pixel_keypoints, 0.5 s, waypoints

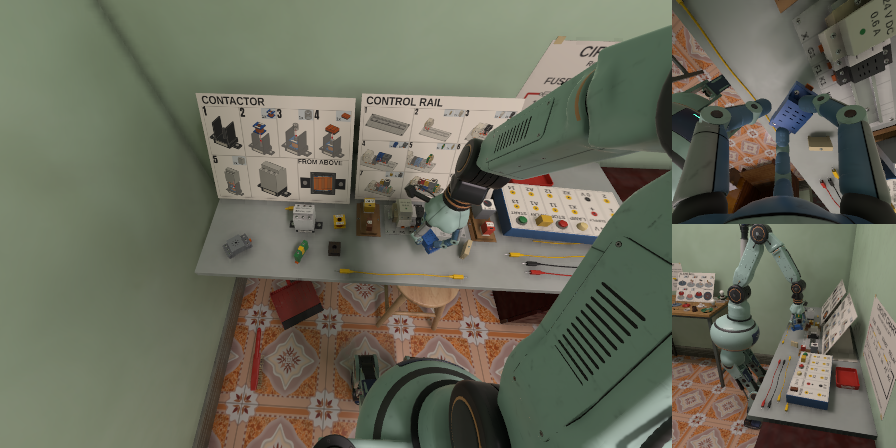R 231 32 652, -10 54 84, 88 -34 32, 38, tips 0 -25 145, 25 13 146, -25 12 146. Base. Camera 673, 0 -51 -86

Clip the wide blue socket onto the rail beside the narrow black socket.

R615450522596508509597489518t500500500i495499499m505499498 B500500500
